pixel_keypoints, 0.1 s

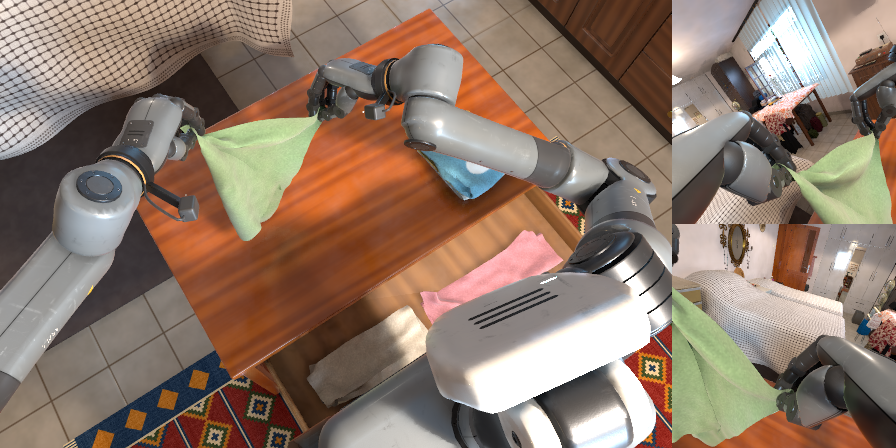R -23 -177 894, -40 49 77, -61 -78 18, 0, tips 15 48 120, 24 56 125, 6 54 124, -13 50 121. L -199 -122 765, 18 -1 98, -4 100 2, 0, tips 16 -48 120, 24 -55 125, 6 -55 124, -13 -50 121. Base. Camera 1834, -1 -36 -93

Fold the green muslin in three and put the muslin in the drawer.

R514253487489336494481323493t505522488i498481491m500491496r500500500 L316346504356378504356357505t506478488i498518492m500508496r500500500 B500500500
